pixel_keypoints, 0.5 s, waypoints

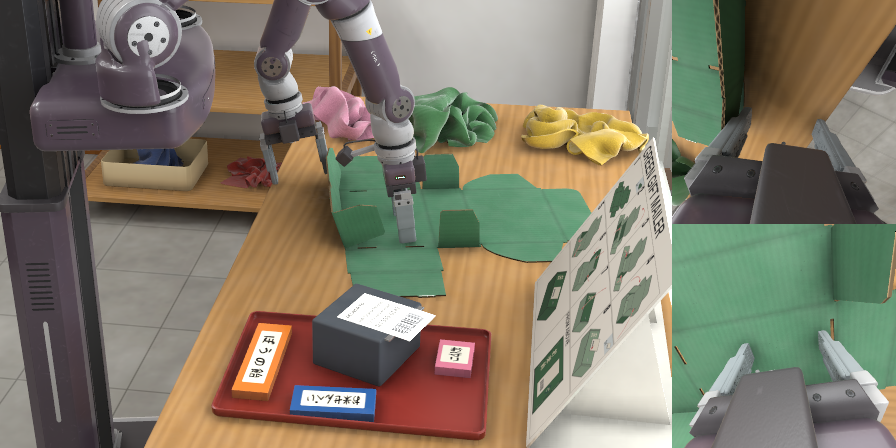R 118 -4 1944, 13 88 46, 5 45 -89, 94. L -68 -100 2114, 20 87 45, -98 20 5, 88. Base. Camera 896, 0 -89 -45

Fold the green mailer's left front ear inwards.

R559410502563482500570525503 L487338491466433490526420491 B500500500
